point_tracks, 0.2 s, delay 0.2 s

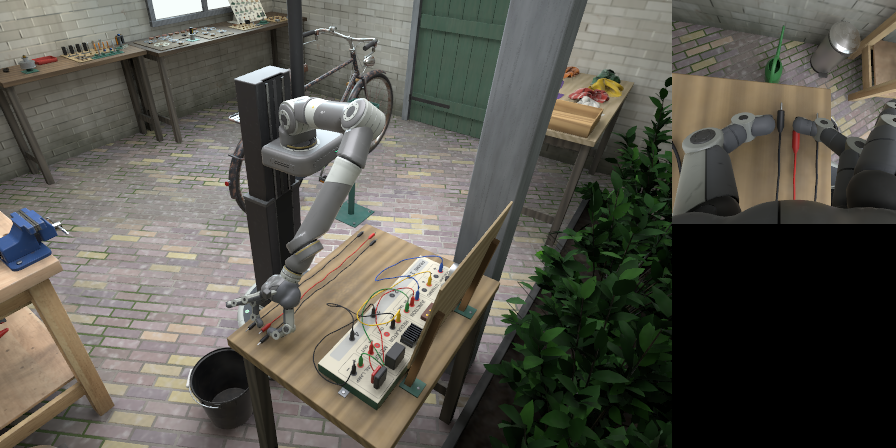R -209 308 1264, -44 88 18, -78 -47 40, 21, tips 0 -23 158, 30 125 157, 0 21 160, -30 125 157. Base. Camera 1039, 1 -81 -59
0: (280.5, 293.7, 1.243)
1: (268.4, 332.9, 1.256)
2: (258.2, 324.8, 1.272)
3: (0.000, -0.023, 0.158)
4: (0.030, 0.125, 0.157)
5: (0.000, 0.021, 0.160)
6: (-0.030, 0.125, 0.157)
base: (0.000, 0.000, 0.000)

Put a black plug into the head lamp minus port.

0: (281.2, 300.6, 1.260)
1: (269.1, 339.1, 1.274)
2: (259.0, 330.9, 1.290)
3: (0.000, -0.024, 0.158)
5: (0.000, 0.022, 0.160)
